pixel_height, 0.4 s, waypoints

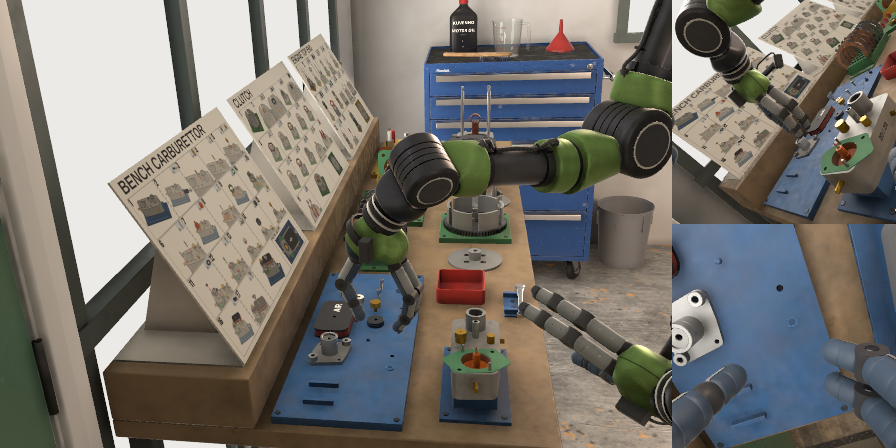R 33 514 927, 0 100 -1, 90 -1 -43, 47, tips 0 -32 146, 12 32 147, -12 32 147. L 236 445 735, -56 -6 82, 50 76 40, 126, tips 0 75 145, 12 -74 147, -12 -74 147. Base. Camera 608, -2 37 93, 100 6 0

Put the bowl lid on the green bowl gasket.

R341315075500512501491t500505500i500496500m500495500 L561333163499500500500 B500499500
